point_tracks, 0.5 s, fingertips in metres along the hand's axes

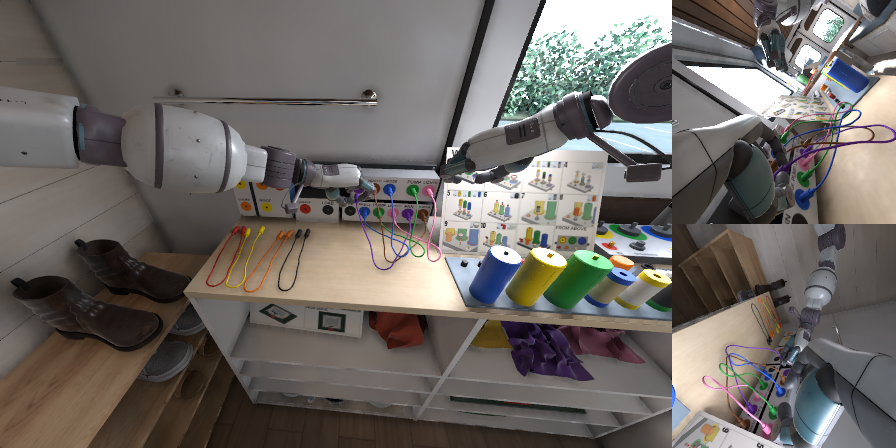R 278 -95 479, 6 25 97, -100 -4 7, 14, tips 24 34 133, 26 82 135, 8 55 93. L 62 -72 655, 42 38 82, -88 39 27, 0, tips 25 -44 132, 32 -71 135, 9 -56 78. Base. Head 0 35. Camera 455, 0 -81 -58
0: (502.1, 146.1, 0.363)
1: (473.3, 179.0, 0.478)
2: (457.0, 178.6, 0.481)
3 thumb: (0.024, 0.034, 0.133)
4 index: (0.026, 0.082, 0.135)
5 middle: (0.008, 0.055, 0.093)
10: (339.6, 175.4, 0.557)
11: (353.2, 199.7, 0.658)
12: (359.4, 196.8, 0.652)
13 thumb: (0.025, -0.044, 0.132)
14 index: (0.032, -0.071, 0.135)
15 middle: (0.009, -0.056, 0.078)
base: (0.000, 0.000, 0.000)
head: (-0.002, 0.619)

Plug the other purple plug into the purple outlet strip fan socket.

0: (502.3, 146.1, 0.363)
1: (473.4, 179.1, 0.478)
2: (457.0, 178.6, 0.480)
3 thumb: (0.025, 0.034, 0.133)
10: (340.1, 172.2, 0.570)
11: (355.9, 197.3, 0.667)
12: (362.0, 194.5, 0.660)
13 thumb: (0.029, -0.053, 0.129)
14 index: (0.029, -0.062, 0.129)
15 middle: (0.009, -0.056, 0.077)
